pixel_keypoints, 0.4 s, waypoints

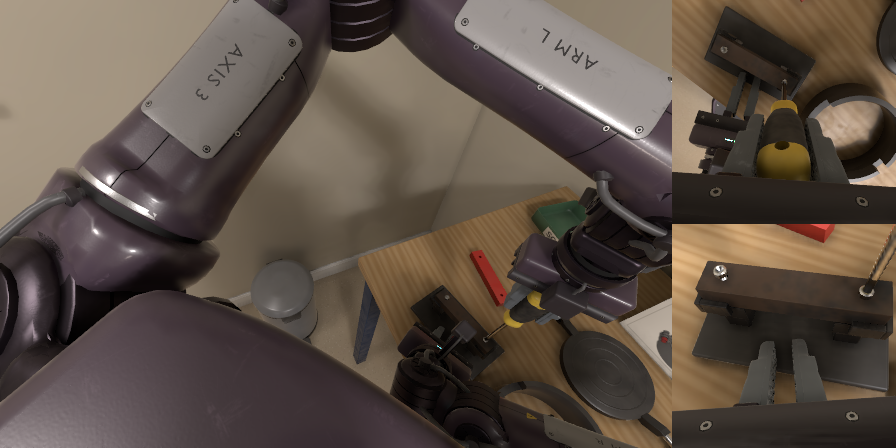R 211 220 610, 48 -4 88, 75 54 -39, 13. L 270 117 443, 0 59 81, 85 42 -31, 33. Base. Camera 1506, 0 -59 -80

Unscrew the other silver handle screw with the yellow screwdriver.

R593707511599661510614678510 L740563506694620527682626482 B500500500
